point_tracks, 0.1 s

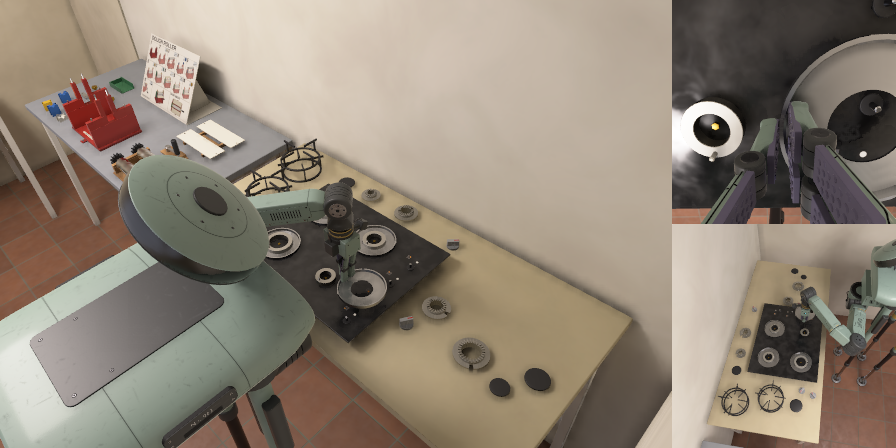R 25 129 1422, 8 74 66, 68 45 -58, 6. Base. Camera 1972, -8 -74 -66
0: (341.1, 238.5, 1.342)
1: (340.9, 268.4, 1.429)
2: (347.6, 273.2, 1.414)
base: (0.000, 0.000, 0.000)

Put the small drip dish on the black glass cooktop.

0: (325.3, 229.9, 1.371)
1: (326.7, 260.1, 1.457)
2: (331.6, 263.7, 1.445)
